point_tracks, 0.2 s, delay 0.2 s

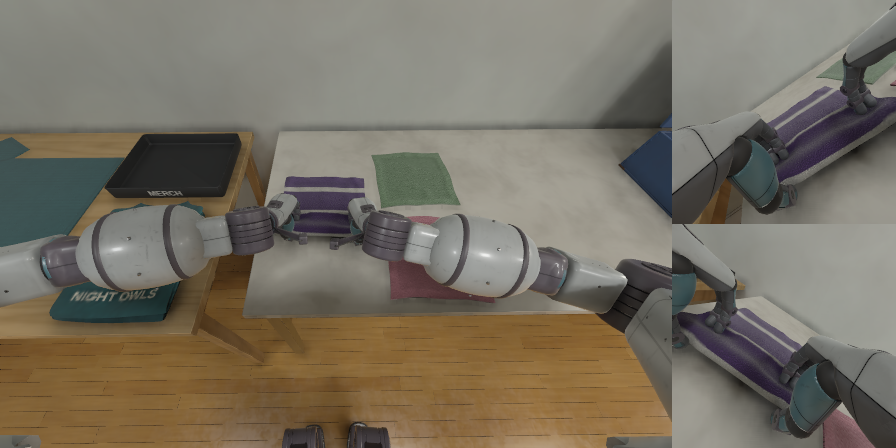R 59 18 724, -4 45 89, -6 -89 45, 45, tips 22 26 153, 30 91 155, 6 92 154. L -130 6 732, 4 44 90, -7 90 -44, 44, tips 22 -27 153, 30 -91 154, 6 -92 154. Base. Head 0 54. Camera 624, 0 -58 -81
0: (360.6, 208.6, 0.616)
1: (356.3, 239.4, 0.709)
2: (354.1, 219.2, 0.738)
3: (0.022, 0.026, 0.153)
4: (0.030, 0.091, 0.155)
5: (0.006, 0.092, 0.154)
10: (281.7, 204.4, 0.624)
11: (289.5, 235.1, 0.718)
12: (292.6, 215.5, 0.746)
13: (0.022, -0.027, 0.153)
14: (0.030, -0.091, 0.154)
15: (0.006, -0.092, 0.154)
base: (0.000, 0.000, 0.000)
head: (0.001, 0.950)

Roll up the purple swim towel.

0: (360.4, 208.3, 0.620)
1: (356.0, 238.1, 0.714)
2: (354.0, 220.0, 0.740)
3: (0.021, 0.028, 0.153)
4: (0.030, 0.088, 0.155)
5: (0.006, 0.088, 0.154)
10: (282.0, 204.0, 0.627)
11: (290.5, 229.8, 0.727)
12: (292.1, 219.9, 0.742)
13: (0.023, -0.046, 0.149)
14: (0.029, -0.076, 0.152)
15: (0.006, -0.083, 0.152)
head: (0.001, 0.952)
